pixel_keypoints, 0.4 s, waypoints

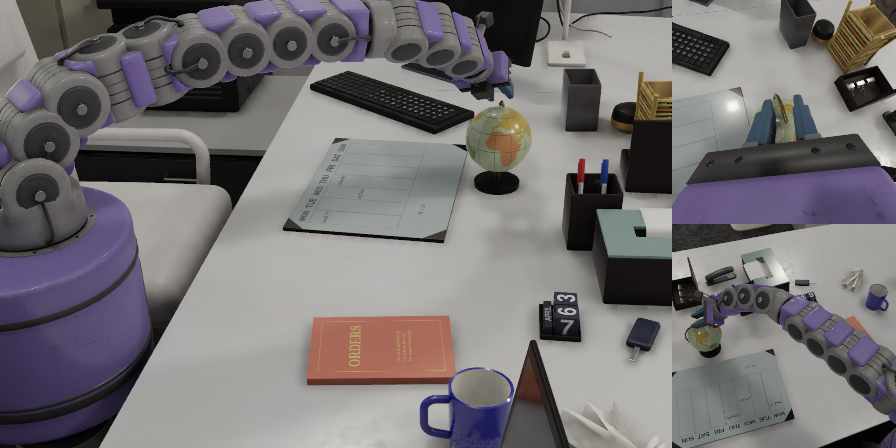R 312 -253 1699, 48 23 85, 87 -7 -48, 27. Camera 805, -5 -87 -48

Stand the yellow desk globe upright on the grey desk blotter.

R641274506651311504672306506
